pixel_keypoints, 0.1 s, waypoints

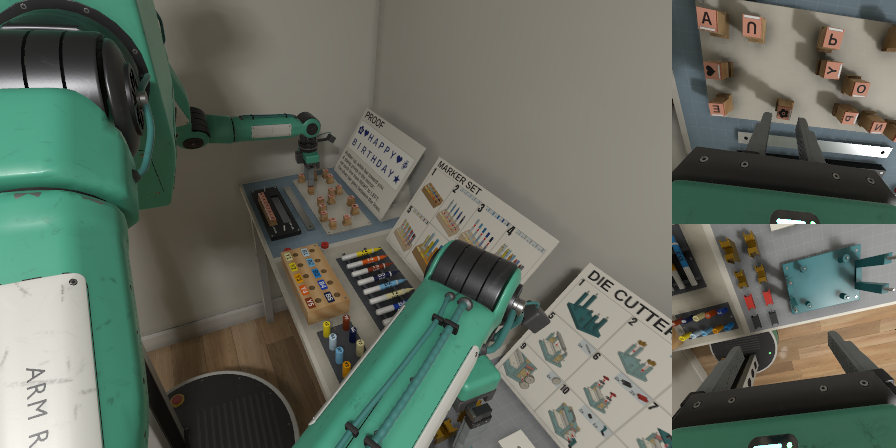R 131 227 493, -1 81 59, 34 56 -76, 110. L -97 -162 1372, -1 80 59, 33 56 -76, 32. Base. Camera 740, 1 -81 -59

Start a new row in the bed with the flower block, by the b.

R616670500 L472397512475447511471437511 B500500500
